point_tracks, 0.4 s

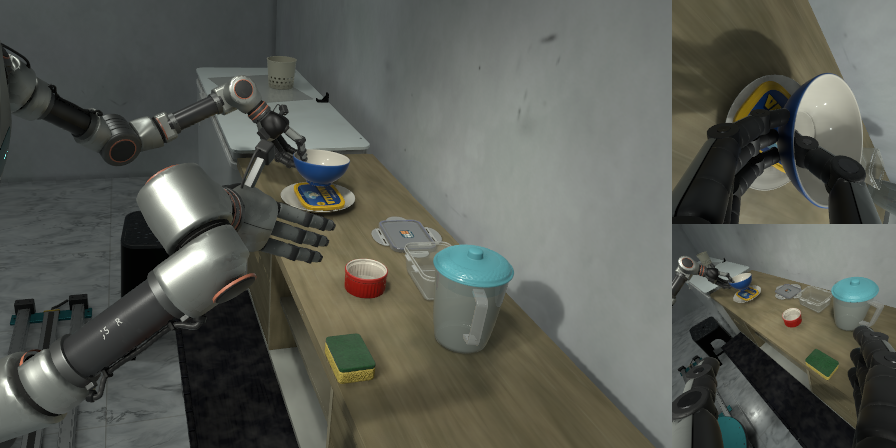R -86 -6 896, 30 5 95, 88 38 -30, 126, tips 0 -75 145, 23 74 147, 0 74 147, -23 74 147. L -95 -178 1762, 65 70 30, 65 -32 -69, 2, tips 0 7 143, 23 -3 144, 0 -13 146, -23 -8 146. Base. Camera 717, 7 -90 -43
0: (232.4, 213.6, 0.782)
1: (227.7, 199.1, 0.918)
2: (318.7, 239.7, 0.874)
3: (0.000, -0.075, 0.145)
4: (0.023, 0.074, 0.147)
5: (0.000, 0.074, 0.147)
6: (-0.023, 0.074, 0.147)
10: (269.2, 123.1, 1.726)
11: (302.2, 154.8, 1.754)
12: (297.1, 158.1, 1.769)
13: (0.000, 0.007, 0.143)
14: (0.023, -0.003, 0.144)
15: (0.000, -0.013, 0.146)
16: (-0.023, -0.008, 0.146)
base: (0.000, 0.000, 0.000)

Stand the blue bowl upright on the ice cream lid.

0: (232.1, 213.6, 0.781)
1: (227.5, 199.0, 0.917)
2: (318.4, 239.6, 0.874)
10: (268.2, 126.1, 1.724)
11: (301.8, 157.0, 1.754)
12: (297.4, 159.8, 1.768)
13: (0.000, -0.024, 0.120)
14: (0.023, 0.010, 0.138)
15: (0.000, 0.003, 0.138)
16: (-0.023, 0.011, 0.136)
